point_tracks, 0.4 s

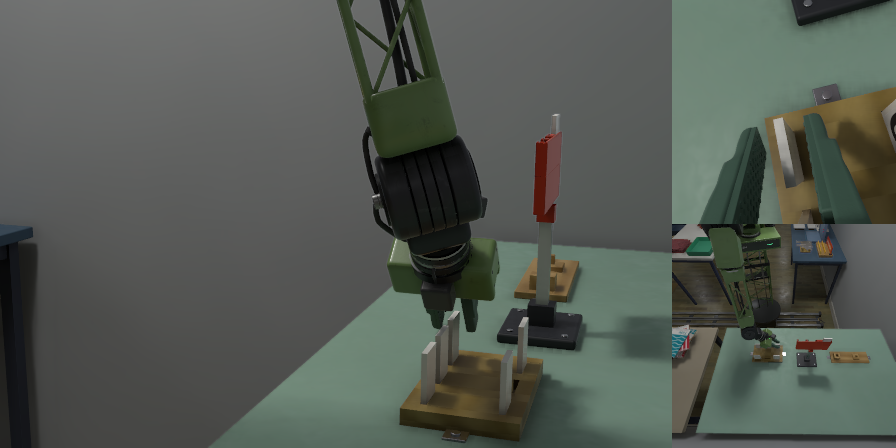R 141 117 1040, 21 63 74, 94 6 -33, 29. Base. Camera 365, 0 -98 -18
0: (442.2, 261.4, 0.951)
1: (434.6, 320.5, 1.048)
2: (475.3, 324.7, 1.033)
base: (0.000, 0.000, 0.000)

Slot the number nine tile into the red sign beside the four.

0: (442.1, 264.8, 0.952)
1: (446.5, 324.8, 1.044)
2: (463.3, 326.5, 1.038)
